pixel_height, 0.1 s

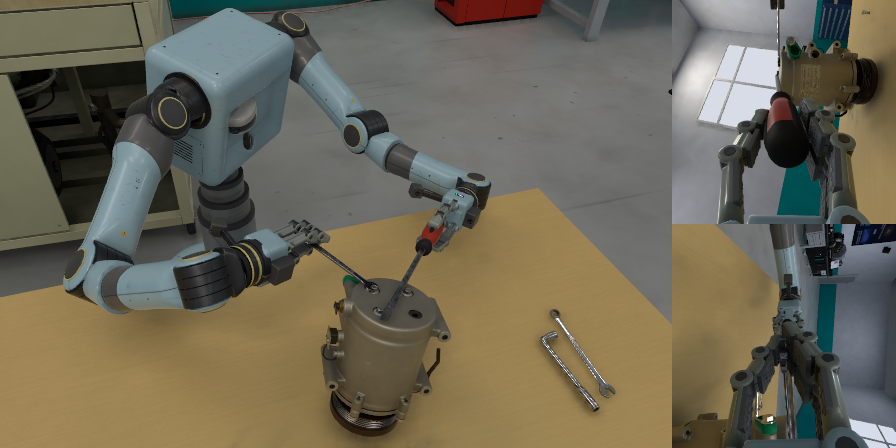R -25 606 669, 63 29 72, 24 -95 18, 0. L 180 664 741, -51 -22 -83, -15 97 -17, 30. Camera 824, 1 65 76, 100 -1 0

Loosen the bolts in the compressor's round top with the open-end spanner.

R308238223500500501500 L432234159501499500471
